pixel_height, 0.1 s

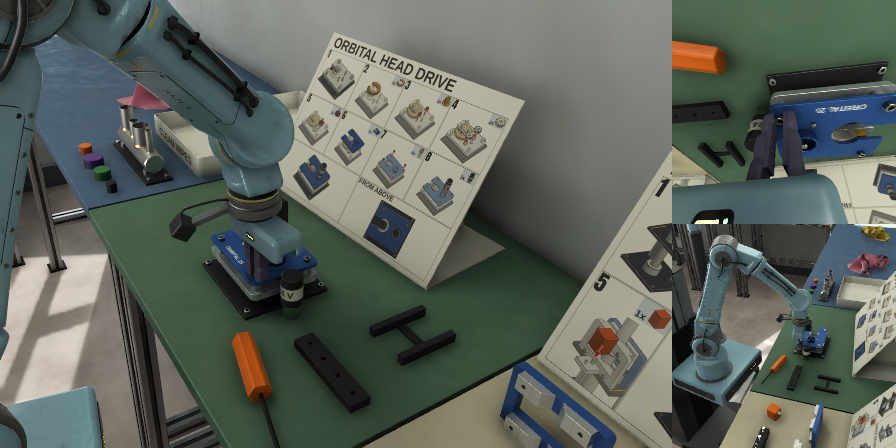R -81 474 660, 2 100 0, -63 1 77, 8. Base. Camera 542, 3 52 85, 100 -5 0

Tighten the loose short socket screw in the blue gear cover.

R255266067500553501492
